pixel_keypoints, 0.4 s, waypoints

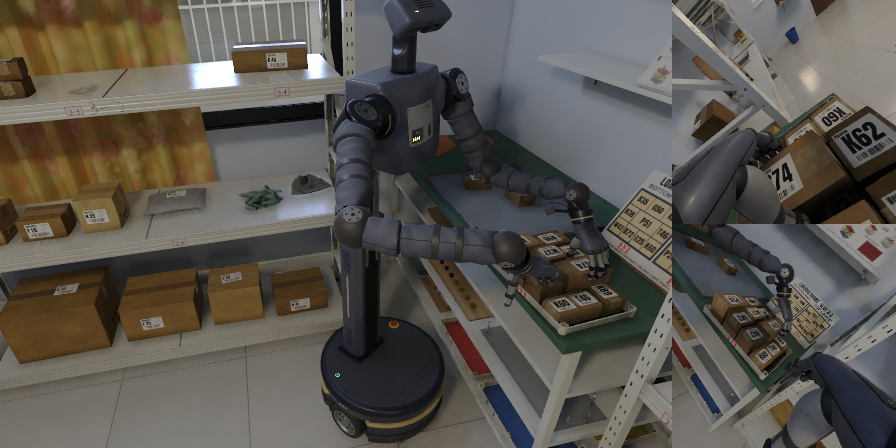R 445 154 1049, 15 80 58, 82 -43 38, 96, tips 15 -12 123, 21 106 124, 4 106 125, -13 107 122, -28 104 102. L 735 132 1339, 3 85 52, -25 -49 83, 79, tips 15 1 124, 21 -93 125, 4 -93 125, -12 -93 122, -27 -90 109. Base. Camera 940, -4 -85 -52

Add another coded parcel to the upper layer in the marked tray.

R692538500t500500500i500500500r500500500l500500500 L757515487732544496756579496t500499500i500498500m500499500r500499500l500495498
